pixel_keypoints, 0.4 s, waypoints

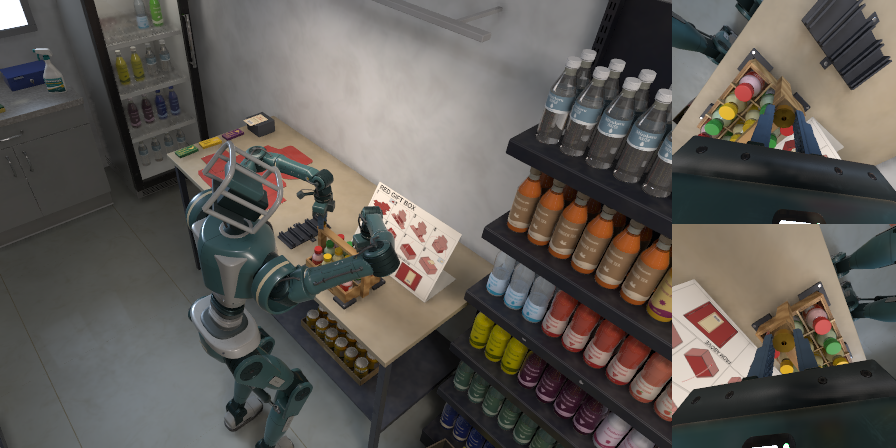R 114 130 1836, -3 76 65, -93 22 -29, 27. L -52 -3 1982, -2 76 65, 30 -62 73, 27. Base. Camera 2331, 3 -76 -65

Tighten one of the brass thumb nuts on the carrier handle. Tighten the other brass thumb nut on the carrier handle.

R533515500537549500523554499 L486461499488491502483505497 B500500500
